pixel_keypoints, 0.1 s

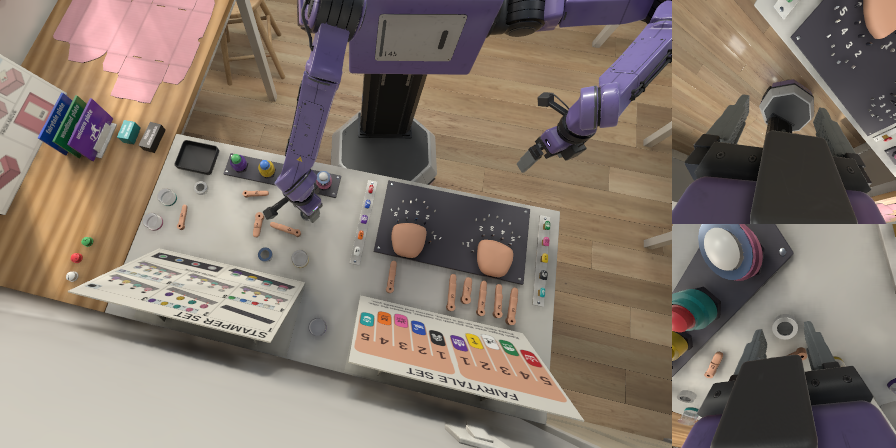R -82 -39 1003, 3 28 96, 73 65 -21, 55. L 501 -160 890, 3 29 96, -93 37 -9, 94. Base. Camera 984, -3 -29 -96

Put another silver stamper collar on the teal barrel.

R464456509460466508479491508 L732361500 B500500500
